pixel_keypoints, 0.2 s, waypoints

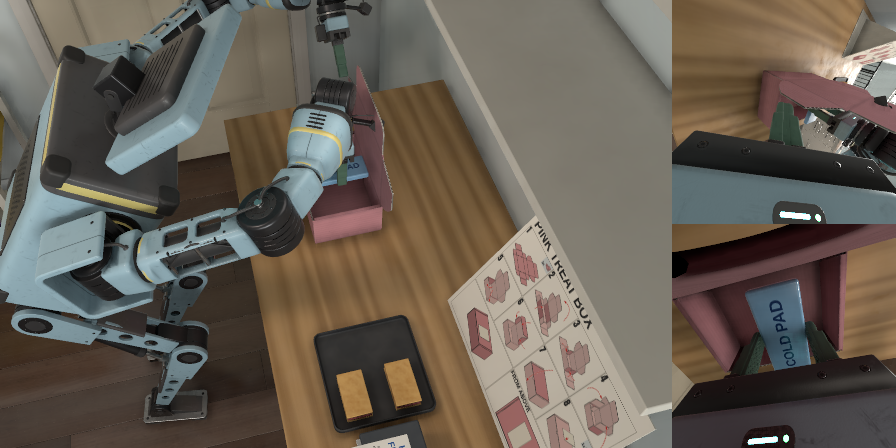R 5 -122 1512, 3 61 79, 24 76 -60, 58. L 16 -357 1606, 19 96 21, 15 18 -97, 0. Base. Camera 1271, -3 -59 -80

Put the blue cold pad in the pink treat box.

R495337519494379516501413520 L496194500 B500500500
